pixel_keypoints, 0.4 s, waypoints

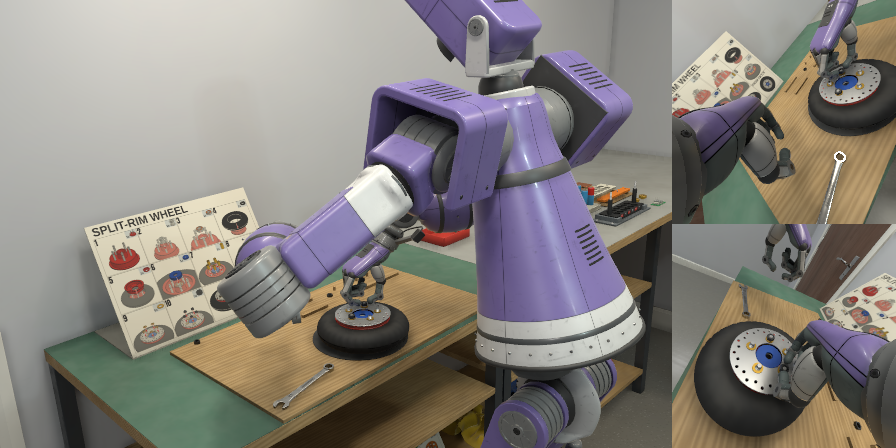R 61 181 1515, 4 98 18, -93 10 -36, 6, tips 17 32 106, 18 62 107, 6 44 74, -10 40 66. L -83 185 1341, 4 95 31, 24 29 -93, 9, tips 17 -30 106, 18 -64 108, 6 -43 74, -10 -40 66. Base. Camera 709, -5 -95 -31

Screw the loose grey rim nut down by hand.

R525541499527619501524622496t500499500i500499500m500500500r500500499 L453554500458646498455634502t501500500i501500500m500500500r500500500 B500501499
